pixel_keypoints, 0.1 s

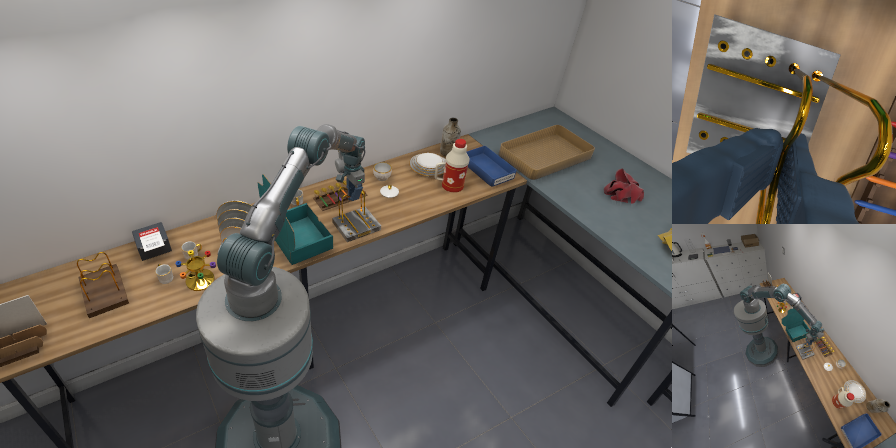R 69 -108 2103, 3 76 65, -45 -57 68, 4. Base. Camera 2283, -1 -73 -68

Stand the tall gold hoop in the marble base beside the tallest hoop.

R516423500518463498513456502 B500500500
